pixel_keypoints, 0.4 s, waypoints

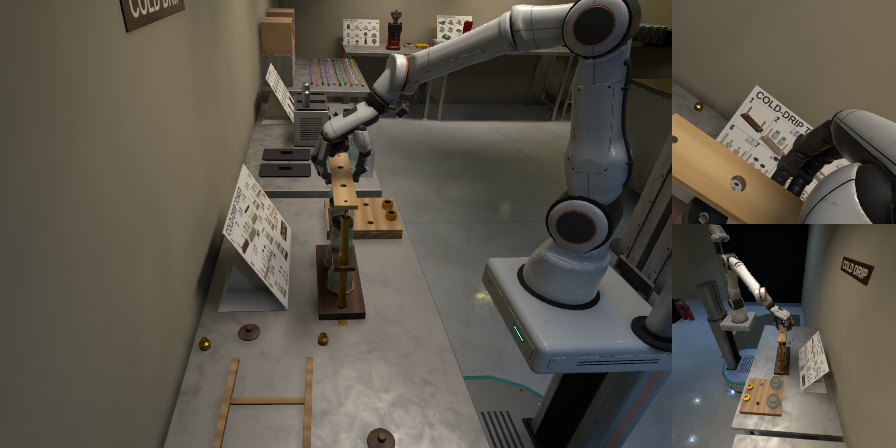R 14 -128 1114, -4 84 53, -100 0 -8, 50, tips 21 30 176, 34 101 178, 9 101 178, -14 61 79, -31 60 72. Base. Camera 840, 3 -85 -53

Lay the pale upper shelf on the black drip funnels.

R507363504516428502494428504t502525495i499488498m499488497r500500500l501499501 B500500500
